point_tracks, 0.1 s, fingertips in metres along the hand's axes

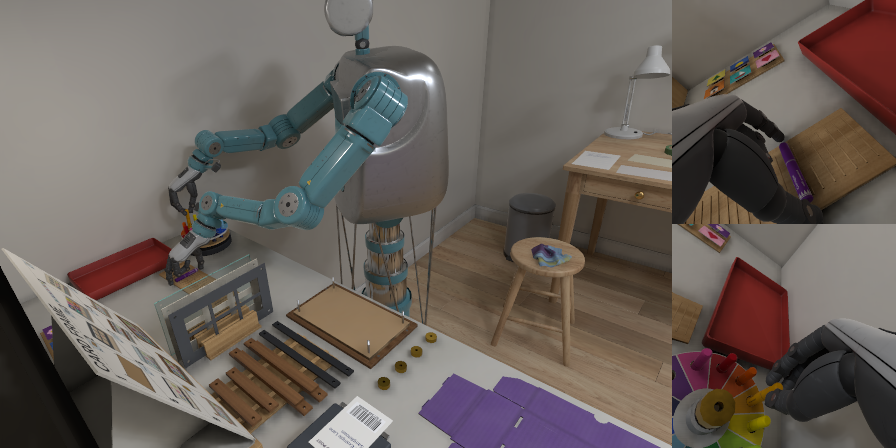R -471 -45 1383, 5 89 45, -92 21 -32, 2, tips 15 38 124, 24 56 125, 6 54 125. L -425 140 1238, -11 80 59, 65 -39 65, 55, tips 15 1 124, 15 -94 125, 7 -43 74. Base. Camera 1496, -8 -89 -46
0: (178.3, 173.0, 1.329)
1: (189.7, 208.1, 1.386)
2: (182.6, 209.5, 1.379)
3 thumb: (0.015, 0.038, 0.124)
4 index: (0.024, 0.056, 0.125)
5 middle: (0.006, 0.054, 0.125)
10: (180.7, 239.6, 1.166)
11: (196.3, 266.3, 1.262)
12: (173.2, 278.6, 1.214)
13 thumb: (0.015, 0.001, 0.124)
14 index: (0.015, -0.094, 0.125)
15 middle: (0.007, -0.043, 0.074)
base: (0.000, 0.000, 0.000)

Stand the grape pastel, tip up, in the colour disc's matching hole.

0: (178.5, 173.0, 1.329)
1: (189.5, 208.2, 1.386)
2: (183.0, 209.4, 1.380)
3 thumb: (0.016, 0.050, 0.120)
4 index: (0.023, 0.049, 0.123)
5 middle: (0.006, 0.051, 0.124)
10: (180.6, 239.4, 1.166)
11: (196.1, 266.2, 1.262)
12: (173.1, 278.5, 1.213)
14 index: (0.016, -0.095, 0.125)
15 middle: (0.007, -0.044, 0.074)
